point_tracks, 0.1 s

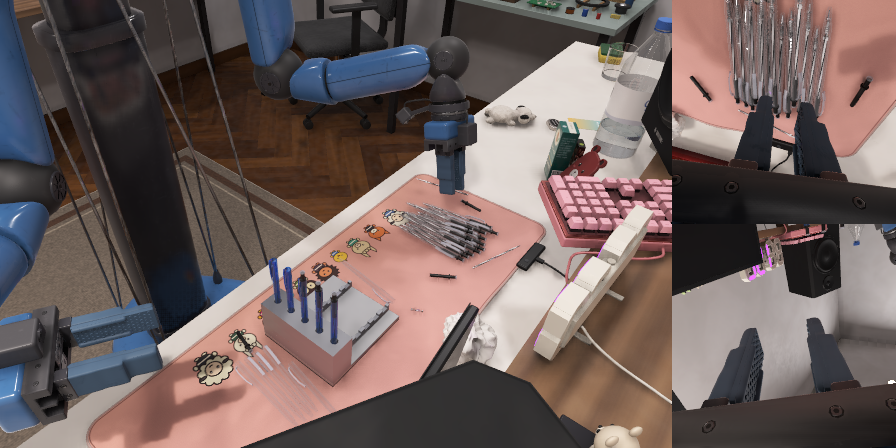R -182 109 475, 94 -21 26, -33 -61 72, 40. L 215 -72 924, 11 94 32, 69 -30 66, 22. Base. Camera 1375, 1 -77 -64
0: (3.4, 372.9, 0.444)
1: (145.7, 362.6, 0.453)
2: (142.3, 313.6, 0.496)
10: (448.4, 119.1, 0.886)
11: (456.9, 181.5, 0.938)
12: (444.7, 187.3, 0.910)
base: (0.000, 0.000, 0.000)

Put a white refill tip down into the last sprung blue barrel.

0: (3.6, 373.0, 0.444)
1: (145.9, 362.6, 0.453)
2: (142.4, 313.6, 0.496)
10: (468.5, 119.9, 0.906)
11: (468.8, 176.2, 0.979)
12: (459.6, 184.1, 0.951)
